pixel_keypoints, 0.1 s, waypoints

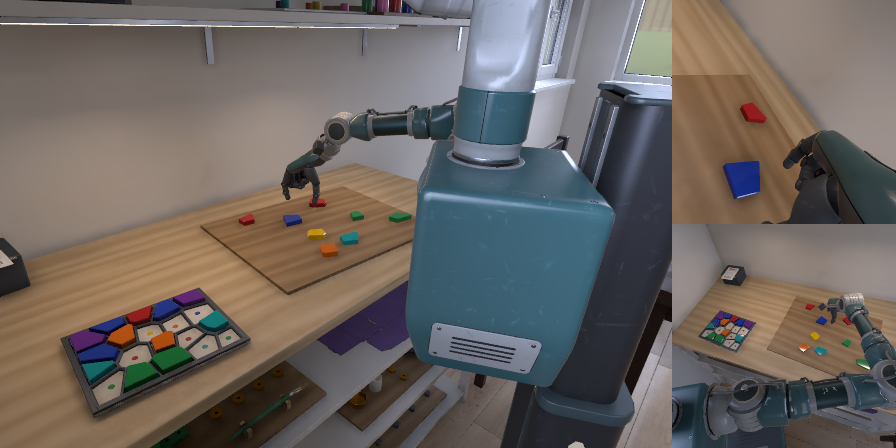R -94 -72 1172, -2 90 43, -94 -17 31, 42, tips 15 7 124, 15 86 125, 6 43 74, -10 40 66, -21 39 60. Base. Camera 503, 2 -91 -42

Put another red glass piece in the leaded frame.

R476390554487454549466447556t500500500i500500500m500501499r500500499l500500500 B500500500
